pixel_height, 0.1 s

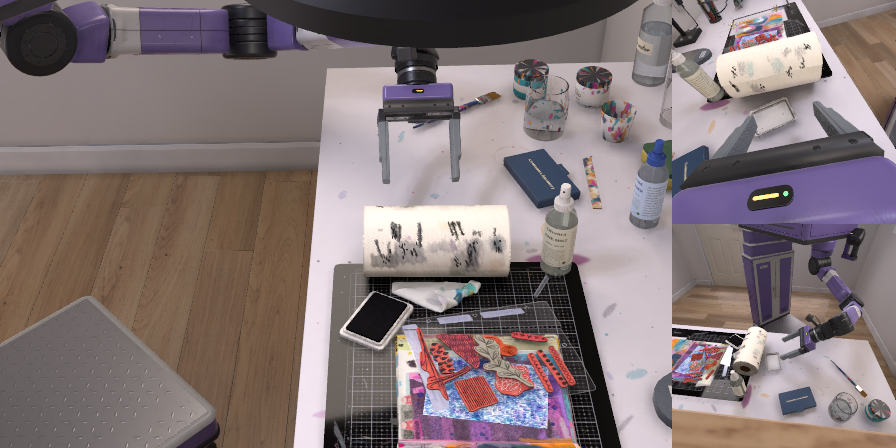R 93 878 1194, -1 60 -80, -100 0 1, 97. Camera 950, -3 63 77, 100 5 0

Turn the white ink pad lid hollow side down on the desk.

R427174064498483500513
